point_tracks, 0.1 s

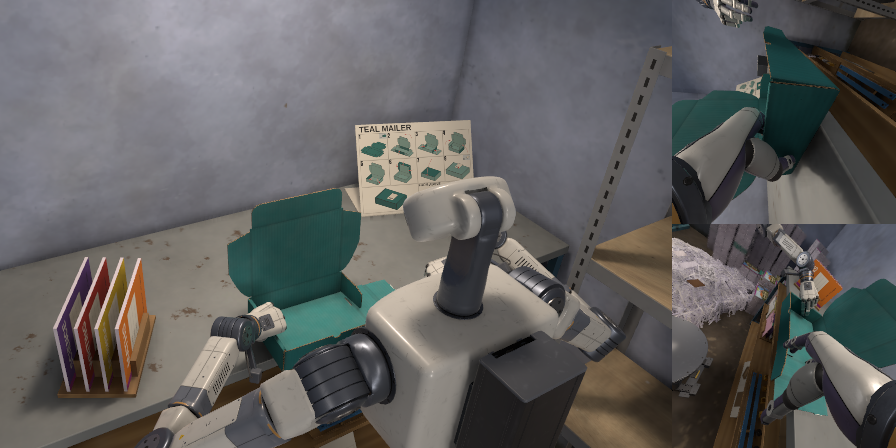R 246 199 1549, -21 84 50, -93 -1 -37, 96, tips 15 -13 123, 24 106 124, 6 106 126, -10 40 66, -22 39 60. L -175 261 1524, -28 25 93, -88 31 -35, 6, tips 14 -31 124, 24 -51 126, 6 -53 126, -10 -43 56, -22 -42 51. Base. Camera 1923, 8 -84 -54
0: (447.8, 263.6, 1.490)
1: (453.6, 301.8, 1.571)
2: (413.1, 303.5, 1.528)
3: (0.015, -0.013, 0.123)
4: (0.024, 0.106, 0.124)
5: (0.006, 0.106, 0.126)
6: (-0.010, 0.040, 0.066)
7: (-0.022, 0.039, 0.060)
10: (272.8, 324.7, 1.413)
11: (259.0, 331.6, 1.520)
12: (268.7, 327.6, 1.529)
13: (0.014, -0.031, 0.124)
14: (0.024, -0.051, 0.126)
15: (0.006, -0.053, 0.126)
16: (-0.010, -0.043, 0.056)
17: (-0.022, -0.042, 0.051)
base: (0.000, 0.000, 0.000)

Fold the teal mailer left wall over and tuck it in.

0: (447.8, 263.6, 1.490)
1: (453.6, 301.8, 1.571)
2: (413.0, 303.5, 1.528)
3: (0.015, -0.012, 0.123)
4: (0.023, 0.105, 0.125)
7: (-0.021, 0.039, 0.060)
10: (272.8, 323.8, 1.411)
11: (257.2, 331.3, 1.516)
12: (270.6, 325.8, 1.529)
13: (0.014, -0.026, 0.124)
14: (0.024, -0.060, 0.125)
15: (0.006, -0.061, 0.125)
